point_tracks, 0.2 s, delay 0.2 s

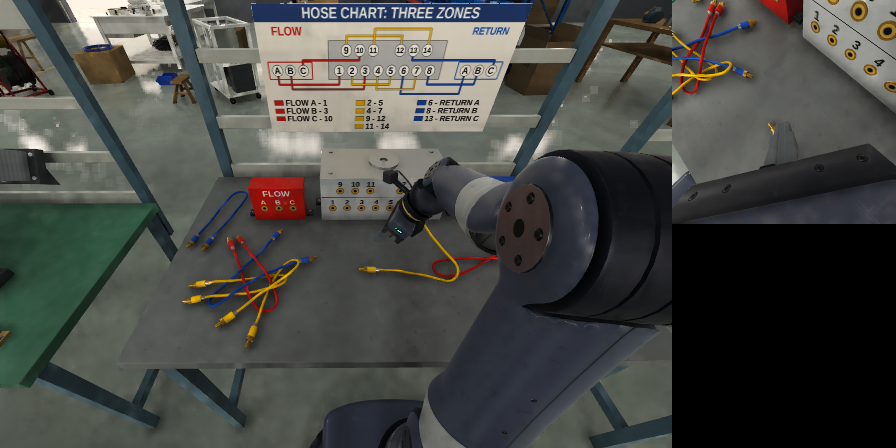R 106 31 657, -44 48 76, 46 -61 65, 0. Base. Head 0 44. Camera 585, 0 -72 -69
0: (409.9, 210.2, 0.566)
1: (376.7, 238.1, 0.651)
2: (379.5, 232.9, 0.664)
base: (0.000, 0.000, 0.000)
head: (-0.002, 0.762)

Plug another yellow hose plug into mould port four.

0: (408.1, 218.5, 0.583)
1: (374.7, 254.5, 0.644)
2: (376.5, 239.1, 0.681)
head: (-0.004, 0.763)
